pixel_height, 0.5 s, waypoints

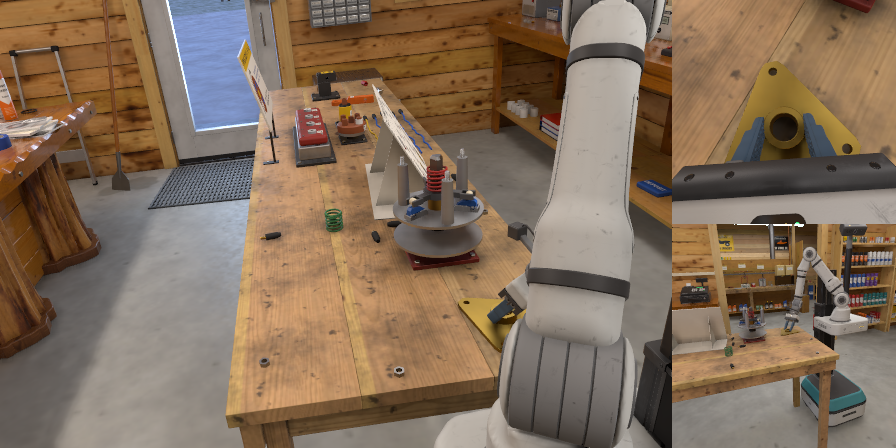R 254 612 812, -35 82 45, 78 -1 62, 44. Base. Camera 638, -4 45 89, 100 9 0

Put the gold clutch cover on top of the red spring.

R503298047500500500490 B500500500
